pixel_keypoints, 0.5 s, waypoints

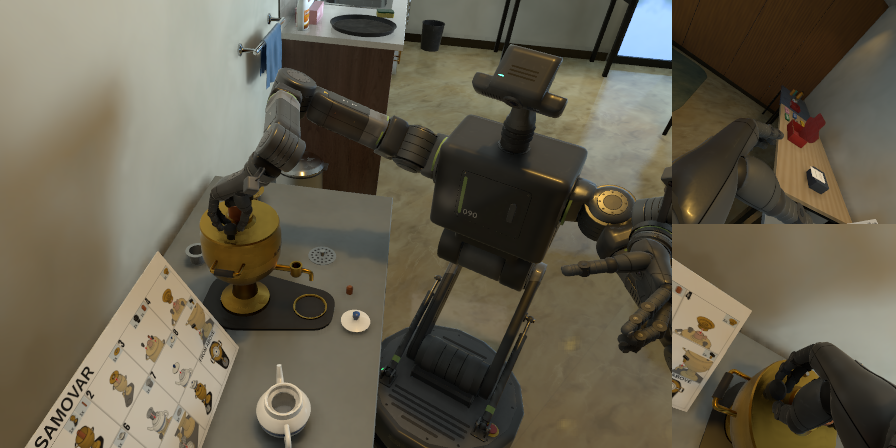R -217 2 1043, -6 80 60, -97 -20 17, 19, tips 12 31 124, 24 69 125, 6 61 124, -10 41 56, -22 42 51. L 350 100 664, -95 30 -10, -27 -58 77, 96, tips 15 12 123, 21 -106 124, 4 -106 125, -13 -107 122, -28 -104 102. Base. Camera 921, 6 -80 -60

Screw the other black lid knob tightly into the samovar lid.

R392427498409505497383496500t503491501i499504500m500513502r500499506l501498506 L837569500732569499790660500 B500500500
